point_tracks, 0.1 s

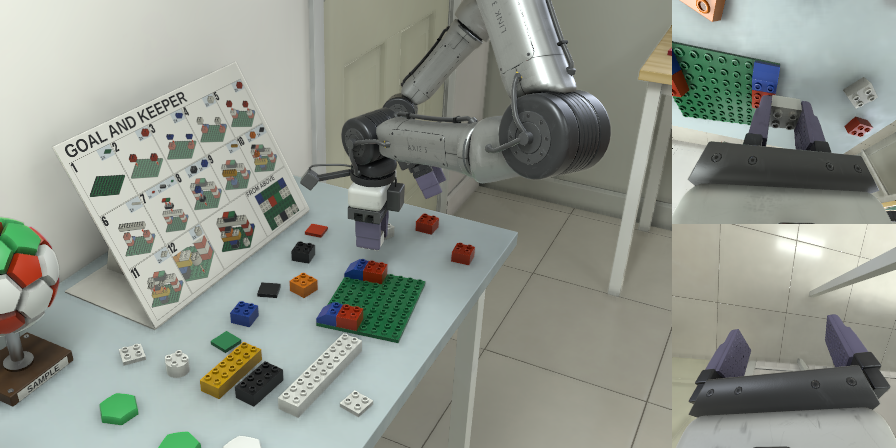R 212 -85 1755, 44 88 18, -20 29 -94, 94. L 58 17 1312, 1 87 50, 32 -48 82, 31. Base. Camera 1492, -1 -87 -50
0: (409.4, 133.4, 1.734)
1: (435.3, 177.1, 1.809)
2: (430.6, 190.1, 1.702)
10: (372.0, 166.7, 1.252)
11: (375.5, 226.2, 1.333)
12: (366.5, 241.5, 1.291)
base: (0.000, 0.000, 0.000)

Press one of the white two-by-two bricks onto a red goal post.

0: (409.4, 133.2, 1.734)
1: (435.2, 176.8, 1.809)
2: (430.6, 189.9, 1.703)
10: (375.3, 177.2, 1.232)
11: (376.0, 241.7, 1.300)
12: (372.3, 248.0, 1.284)
